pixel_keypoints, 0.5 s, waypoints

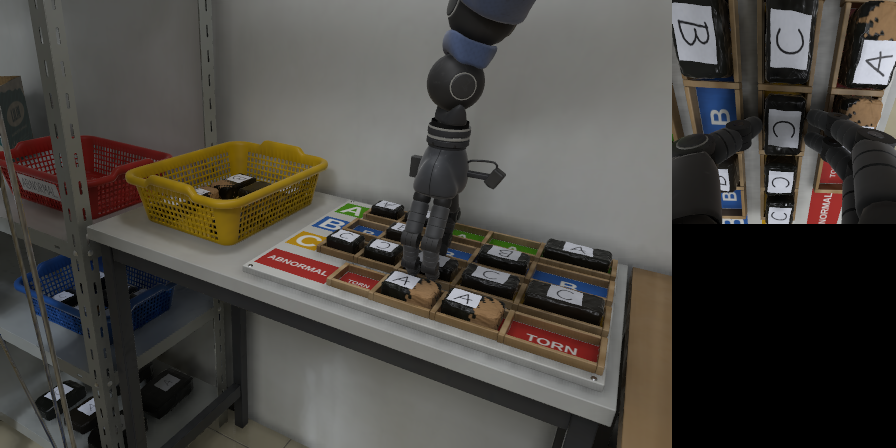R 149 50 816, -5 92 39, -49 31 -81, 52, tips 0 -38 177, 15 37 178, -15 37 179. Base. Camera 398, 5 -92 -39

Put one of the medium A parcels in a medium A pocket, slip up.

R604418491602519490586542494t500501500i500500500m500499500 B500500500
